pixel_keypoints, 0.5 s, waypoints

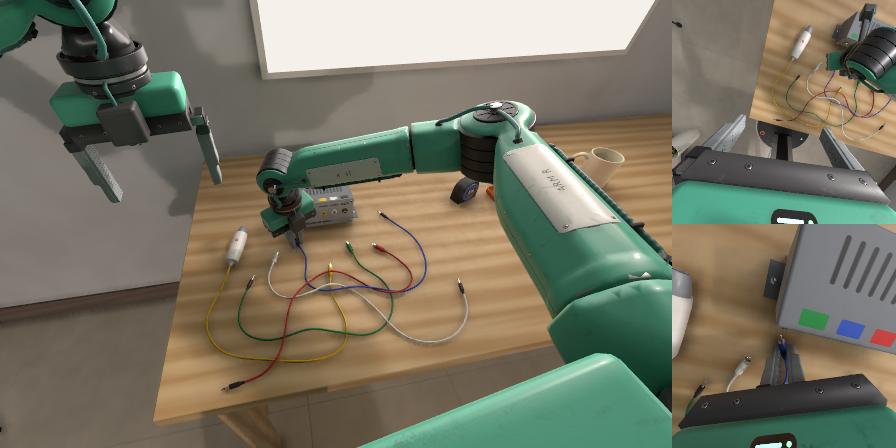R -97 41 742, 6 66 75, 80 -47 36, 9. L -216 -54 388, 0 70 71, 95 -22 22, 110. Camera 574, 0 -70 -71

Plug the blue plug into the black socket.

R450458476456517481463511476 L283291499383422500274450500
